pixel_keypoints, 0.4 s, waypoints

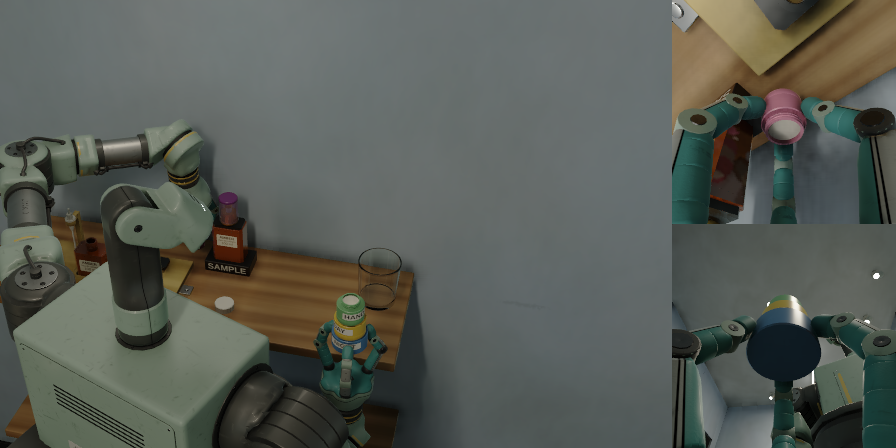R 22 186 1433, 3 -80 -60, -91 23 -35, 52, tips 0 -34 146, 30 16 146, -30 17 146. L -290 21 1803, 2 72 69, -94 -22 26, 33, tips 0 25 146, 22 -13 146, -20 -12 146. Base. Camera 1165, 3 -80 -60

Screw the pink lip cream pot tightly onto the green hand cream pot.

R510743500528661498496675502t499522492i479487491m525483488 L353375447353444449370449451t500494498i493504497m508505496 B500500500
